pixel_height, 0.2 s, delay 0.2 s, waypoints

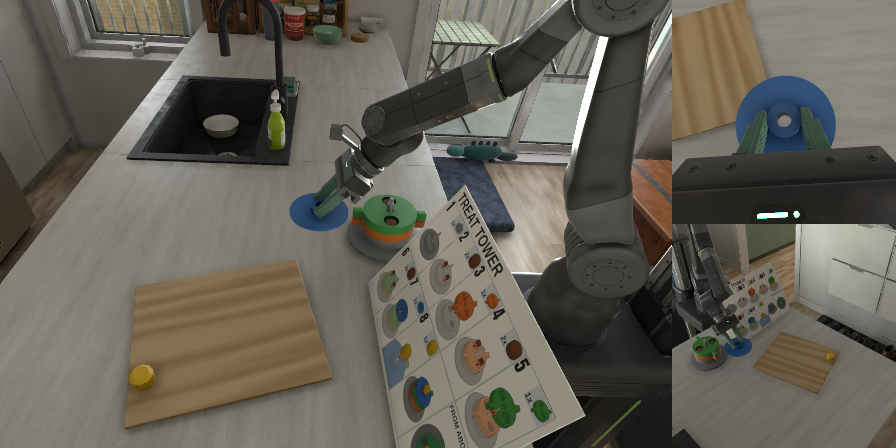R -4 549 706, -63 77 -4, -6 0 100, 39. Base. Camera 697, 3 65 76, 100 -5 0

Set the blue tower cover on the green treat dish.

R363189158500497499490 B500500500
